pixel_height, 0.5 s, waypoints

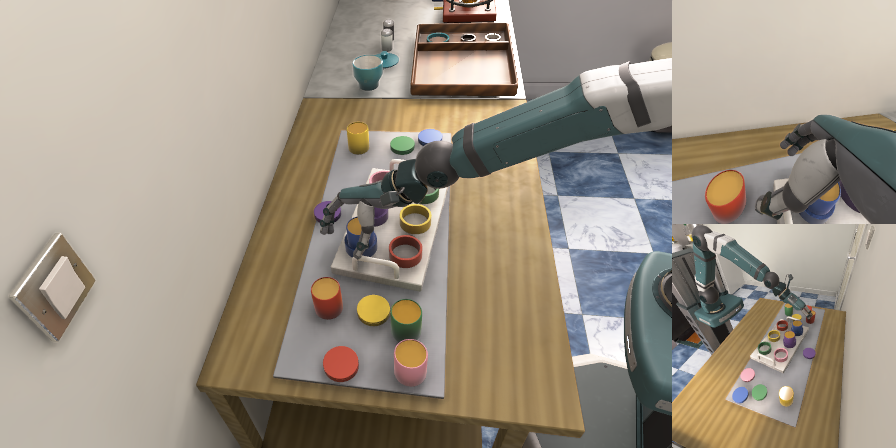R -53 679 611, -41 84 -36, -66 0 75, 71, tips 15 4 124, 21 90 125, 4 89 125. Base. Camera 806, -7 72 69, 100 10 0

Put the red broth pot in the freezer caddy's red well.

R324275106501486499500t500500500i500500500m500501500 B500500501
